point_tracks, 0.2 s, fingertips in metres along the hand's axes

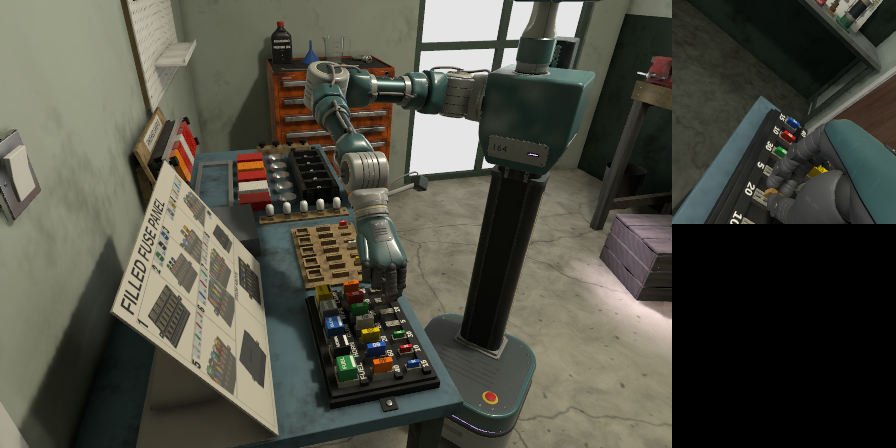R 93 124 744, 2 89 45, 23 43 -87, 1, tips 15 38 124, 23 54 125, 7 53 125, -10 43 56, -22 42 51. Camera 556, 0 -86 -51
0: (389.7, 232.8, 0.691)
1: (385.1, 288.9, 0.753)
2: (389.1, 295.5, 0.736)
3 thumb: (0.015, 0.038, 0.124)
4 index: (0.023, 0.054, 0.125)
5 middle: (0.007, 0.053, 0.125)
6 ring: (-0.010, 0.043, 0.056)
7 little: (-0.022, 0.042, 0.051)

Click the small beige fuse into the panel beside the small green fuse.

0: (395.1, 244.8, 0.670)
1: (389.6, 301.8, 0.732)
2: (393.6, 308.8, 0.714)
3 thumb: (0.017, 0.051, 0.119)
4 index: (0.022, 0.047, 0.122)
5 middle: (0.006, 0.047, 0.122)
6 ring: (-0.010, 0.042, 0.056)
